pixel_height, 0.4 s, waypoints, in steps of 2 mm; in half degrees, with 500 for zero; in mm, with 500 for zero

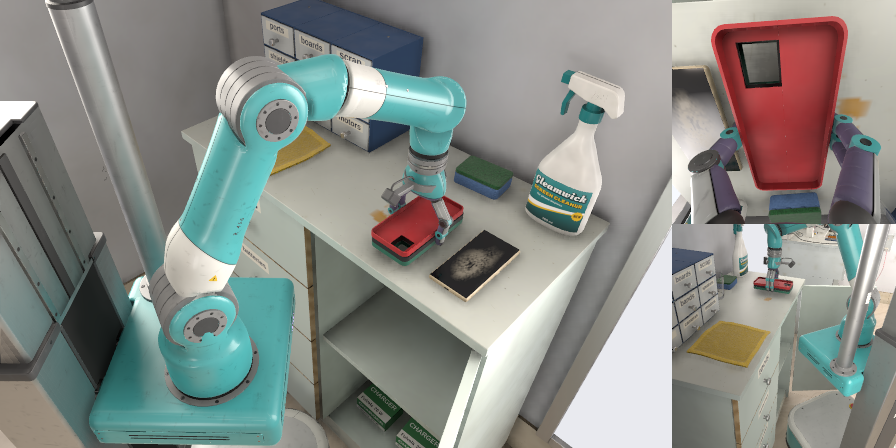R 137 586 656, 0 100 0, -69 0 72, 73, tips 0 -45 123, 10 42 124, -10 43 123. Camera 1478, 0 66 75, 100 1 0

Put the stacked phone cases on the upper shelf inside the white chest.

R367273455499499501485t500511500i500490500m500492500
